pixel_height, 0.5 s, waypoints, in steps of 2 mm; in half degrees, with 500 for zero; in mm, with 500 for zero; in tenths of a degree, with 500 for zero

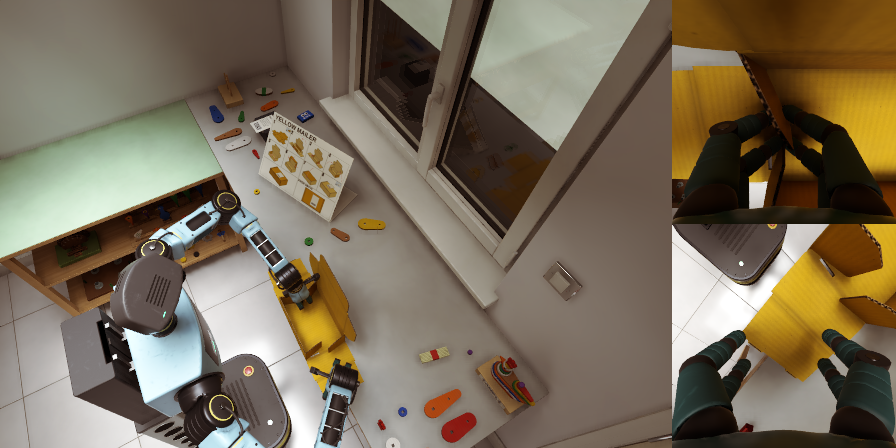R -3 1387 335, -10 97 21, 33 -17 93, 79, tips 18 -48 131, 19 48 132, -19 47 132, -19 -47 132. L -120 1428 638, 16 98 8, 44 0 -90, 0, tips 20 5 130, 19 -10 128, -19 -8 128, -19 7 128. Base. Camera 2197, 0 83 56, 100 0 0

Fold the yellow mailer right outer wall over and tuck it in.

R335382405502489499501t500500500i500500500m500502500r500498500 L302299379499500501500t499495498i500509496m500509497r500492497 B500500500
